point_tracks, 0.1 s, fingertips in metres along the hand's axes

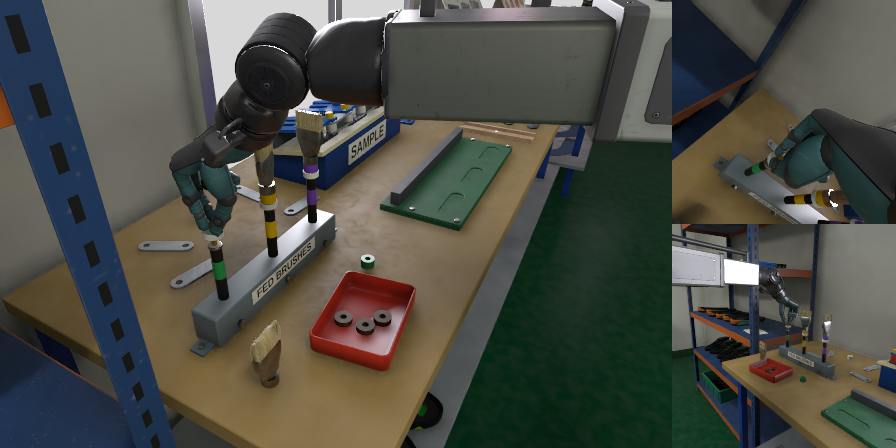R -150 -3 584, 2 82 57, -87 -26 42, 2, tips 20 39 122, 21 58 122, 4 56 122, -9 32 79, -18 32 71. Camera 480, 0 -85 -53
0: (193.3, 128.0, 0.516)
1: (218.8, 222.6, 0.579)
2: (204.7, 217.8, 0.589)
3 thumb: (0.020, 0.039, 0.122)
4 index: (0.021, 0.058, 0.122)
5 middle: (0.004, 0.056, 0.122)
6 ring: (-0.009, 0.032, 0.079)
7 little: (-0.018, 0.032, 0.071)

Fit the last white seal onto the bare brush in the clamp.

0: (194.3, 136.6, 0.521)
1: (219.3, 229.3, 0.585)
2: (206.1, 224.7, 0.594)
3 thumb: (0.015, 0.041, 0.123)
4 index: (0.021, 0.056, 0.122)
5 middle: (0.004, 0.057, 0.124)
6 ring: (-0.009, 0.031, 0.078)
